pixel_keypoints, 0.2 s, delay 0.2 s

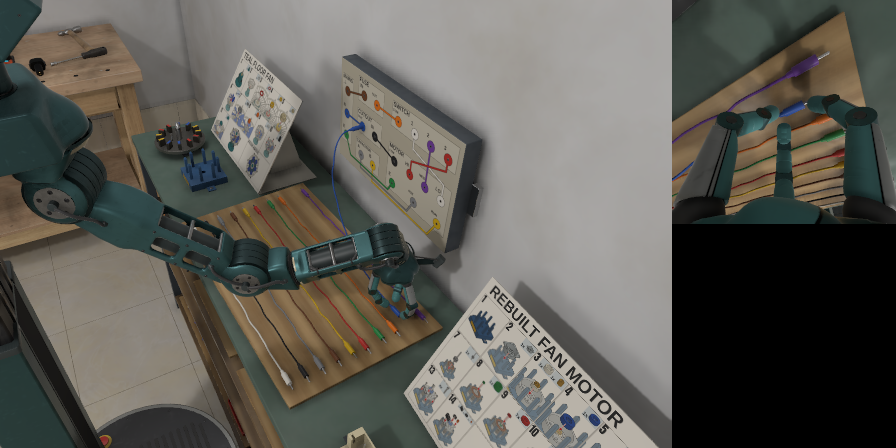R 128 173 1183, 2 77 64, -47 57 -67, 31, tips 0 -16 153, 35 20 153, -14 8 152. Base. Camera 1766, 2 -77 -63

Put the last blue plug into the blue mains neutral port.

R558562506559609504551628508t500500500i500500500m500500500 B500500500
